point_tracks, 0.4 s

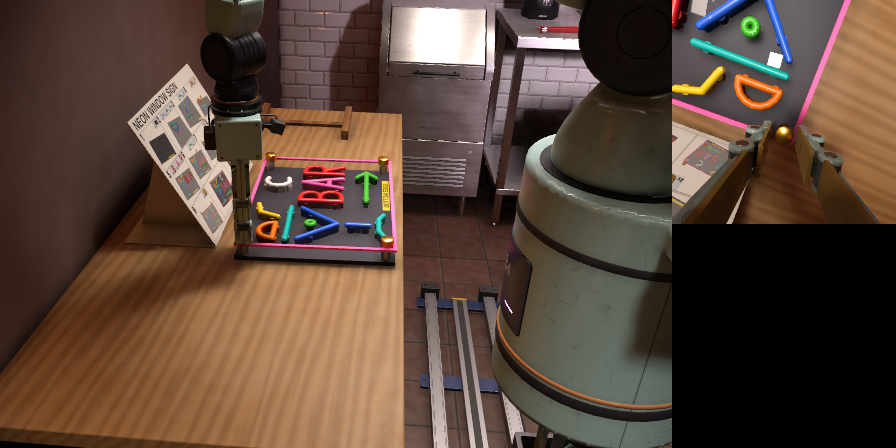R -183 4 1282, -2 87 48, 17 48 -86, 35. Base. Camera 694, 2 -88 -48
0: (238.9, 169.4, 1.224)
1: (241.2, 218.6, 1.306)
2: (242.4, 232.2, 1.259)
base: (0.000, 0.000, 0.000)

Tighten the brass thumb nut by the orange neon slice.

0: (239.0, 169.4, 1.224)
1: (232.7, 220.4, 1.298)
2: (251.2, 230.1, 1.266)
